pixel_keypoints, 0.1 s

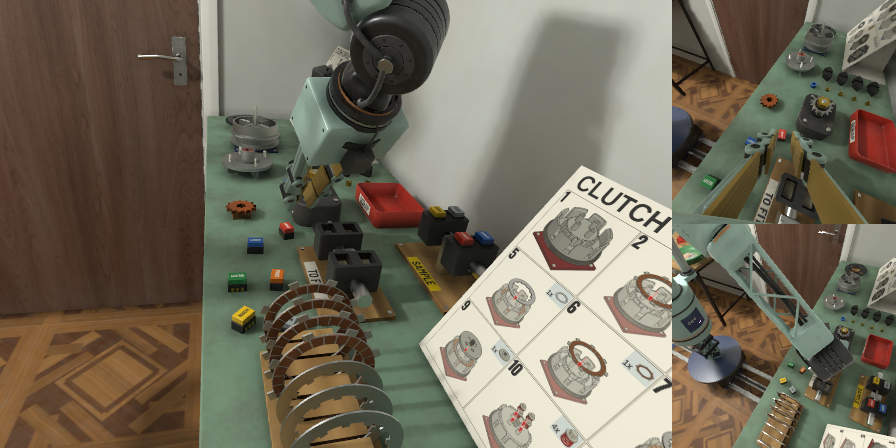R -58 -48 709, -36 42 83, 87 -17 46, 28. Camera 403, 11 -88 -47

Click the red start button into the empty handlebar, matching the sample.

R484420542446476533473470537
